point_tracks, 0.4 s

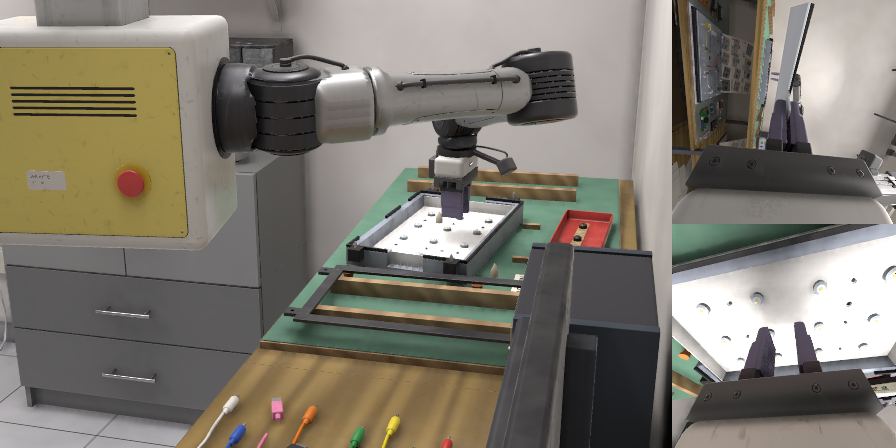R 219 -29 1703, 2 95 32, -43 30 -85, 26. L -503 -86 1864, 99 -8 12, -4 -95 -31, 2. Base. Camera 586, -2 -95 -31
0: (455.9, 143.3, 1.665)
1: (458.4, 203.7, 1.723)
2: (450.4, 210.9, 1.683)
10: (22.4, 184.6, 1.850)
11: (83.4, 174.9, 1.861)
12: (84.7, 185.4, 1.868)
base: (0.000, 0.000, 0.000)

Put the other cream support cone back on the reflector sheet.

0: (474.3, 155.0, 1.579)
1: (476.3, 218.2, 1.637)
2: (468.2, 226.0, 1.598)
10: (22.5, 185.1, 1.851)
11: (83.4, 174.8, 1.861)
12: (84.7, 184.4, 1.867)
